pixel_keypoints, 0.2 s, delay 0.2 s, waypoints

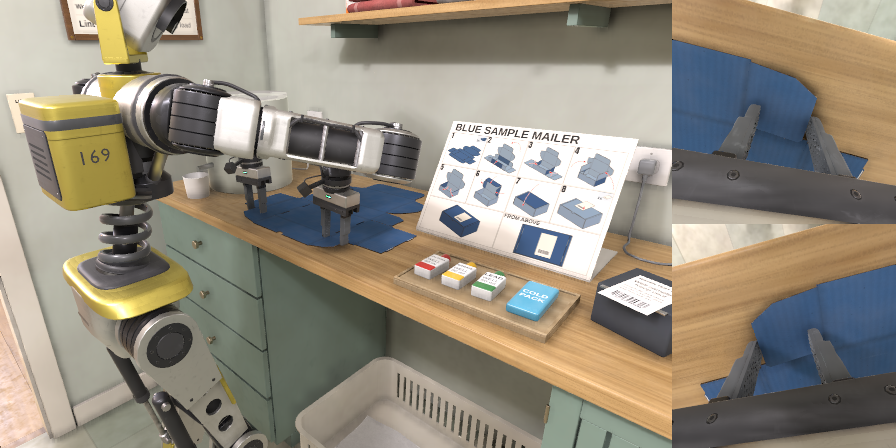R -3 28 1084, -2 92 40, -70 -30 65, 51. L -230 -50 1300, 6 95 32, -71 -18 68, 51. Base. Camera 1304, -2 -93 -36

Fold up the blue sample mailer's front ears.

R491431479499509483480497479 L413402470412462468425467471 B500500500
